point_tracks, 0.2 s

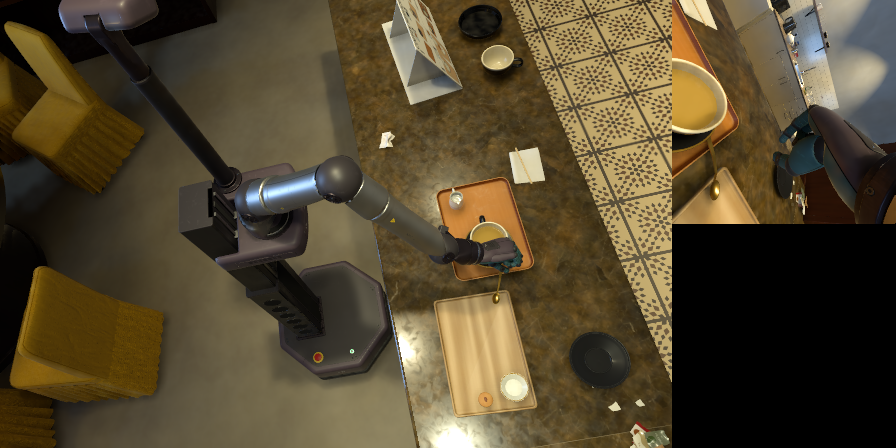R 469 111 1386, 57 60 55, 78 -60 -16, 7, tips 15 31 124, 15 62 125, 6 43 74, -10 41 64, -21 39 58. Base. Camera 1532, -21 -41 -89
0: (491.4, 238.3, 1.319)
1: (505.4, 267.5, 1.388)
2: (513.8, 261.6, 1.383)
3: (0.015, 0.031, 0.124)
4: (0.015, 0.062, 0.125)
5: (0.006, 0.043, 0.074)
6: (-0.010, 0.041, 0.064)
7: (-0.021, 0.039, 0.058)
base: (0.000, 0.000, 0.000)

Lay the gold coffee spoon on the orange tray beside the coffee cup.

0: (489.5, 245.2, 1.322)
1: (500.0, 270.0, 1.404)
2: (509.7, 266.0, 1.395)
4: (0.016, 0.063, 0.125)
5: (0.006, 0.044, 0.074)
6: (-0.010, 0.041, 0.065)
7: (-0.021, 0.039, 0.059)
